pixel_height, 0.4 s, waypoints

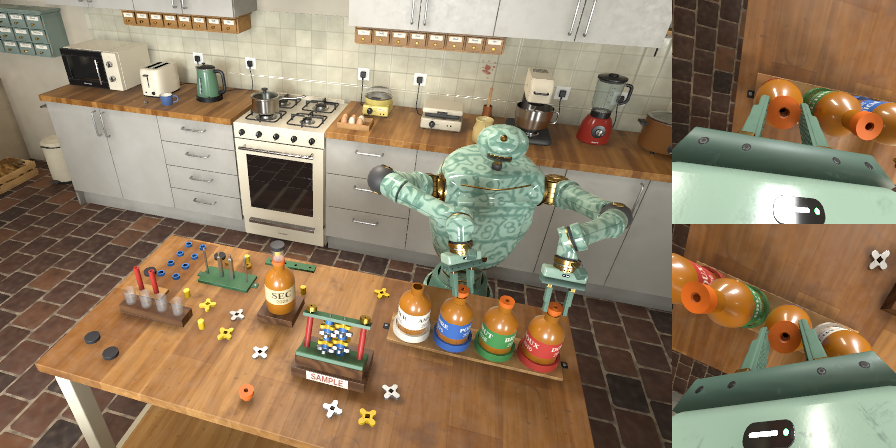R 394 888 1018, 12 92 -36, -94 -1 -33, 40. L 642 891 948, -12 93 -36, -96 -1 29, 41. Base. Camera 1106, 1 54 84, 100 -2 0

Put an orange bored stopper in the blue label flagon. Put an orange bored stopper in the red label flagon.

R462292210500500500460 L553311205500500500490 B500500500
